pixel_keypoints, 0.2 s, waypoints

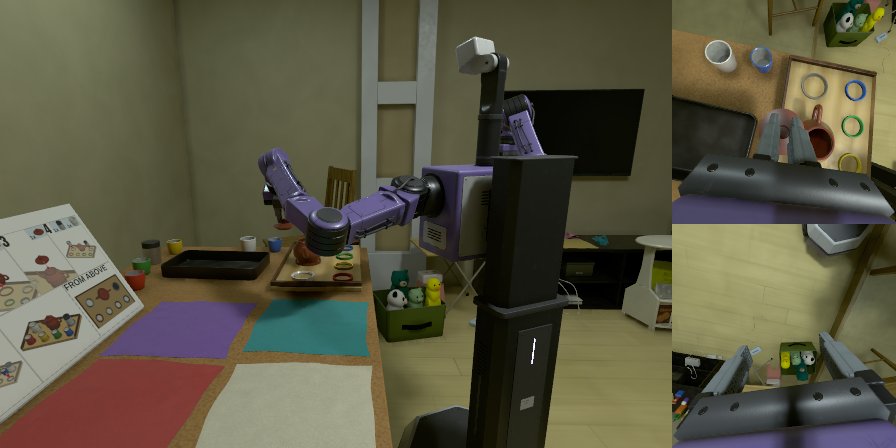R 740 -223 1645, 1 98 22, -94 9 -34, 94. L -169 -21 1222, 3 72 69, 100 0 -5, 16. Base. Camera 410, -1 -98 -22

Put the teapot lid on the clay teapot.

R670381500 L446447498455490498447490498
